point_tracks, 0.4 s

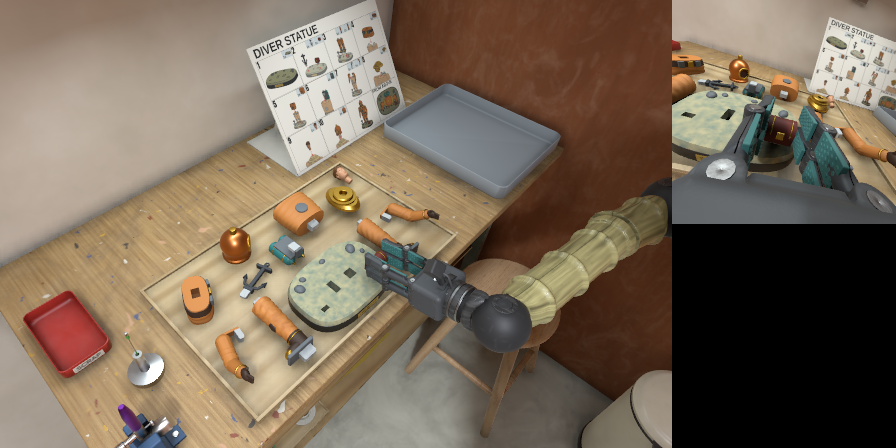R 85 66 836, -71 -36 60, 69 -51 52, 35. Base. Camera 725, 3 -69 -73
0: (438.0, 289.3, 0.764)
1: (372.0, 267.9, 0.822)
2: (391.4, 251.3, 0.850)
base: (0.000, 0.000, 0.000)

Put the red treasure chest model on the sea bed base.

0: (436.6, 292.8, 0.771)
1: (377.4, 266.1, 0.837)
2: (384.6, 259.8, 0.848)
